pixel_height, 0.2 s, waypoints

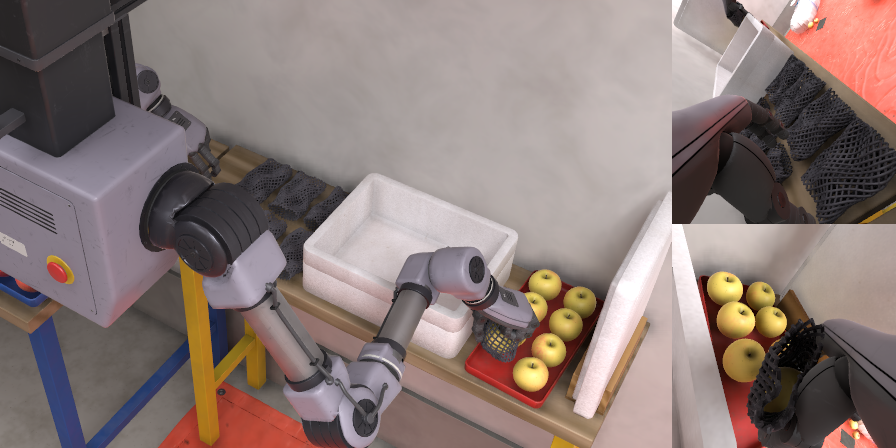R 335 1285 1087, 0 100 0, 98 0 18, 55, tips 15 11 124, 23 80 125, 5 82 126, -12 43 56, -28 40 51. L -258 1274 1511, 14 97 22, -85 0 52, 82, tips 14 2 124, 25 -95 125, 5 -95 125, -11 -40 66, -27 -38 59. Base. Camera 1376, 2 69 73, 100 -3 0

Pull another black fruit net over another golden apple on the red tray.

R501310138495489501485t501514499i499494499m500492499r500500500l500500500 L191166102500500500499t500500500i500500500r500500500l500500500
